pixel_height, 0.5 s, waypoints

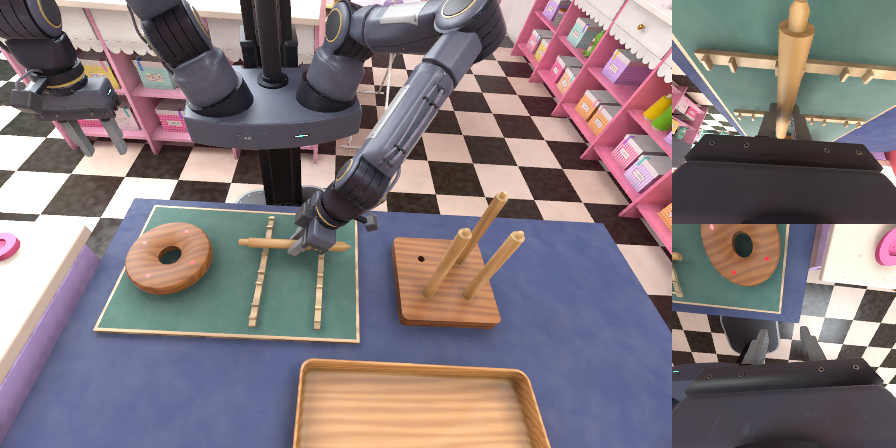R -399 407 477, 0 100 0, -99 0 -17, 45. L -50 566 385, -52 85 2, -3 0 -100, 19. Camera 610, 5 79 62, 100 -6 0

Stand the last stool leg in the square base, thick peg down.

R103146203 L342221134493505443482
